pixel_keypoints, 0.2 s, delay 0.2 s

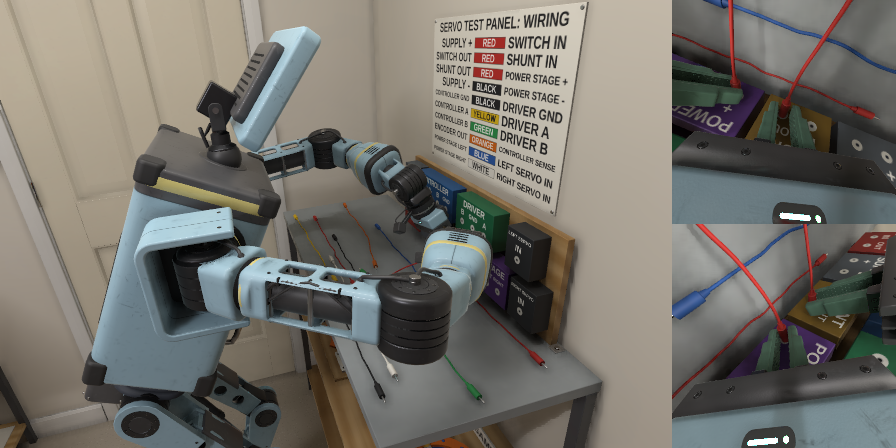R 304 100 1005, 29 27 92, -24 -91 34, 13. L 284 67 1073, 53 80 27, -24 -16 96, 18. Base. Camera 594, -7 -91 -41

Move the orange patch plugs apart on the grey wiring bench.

R624546500628575497623547501 L586481500605534504614540497 B500500500
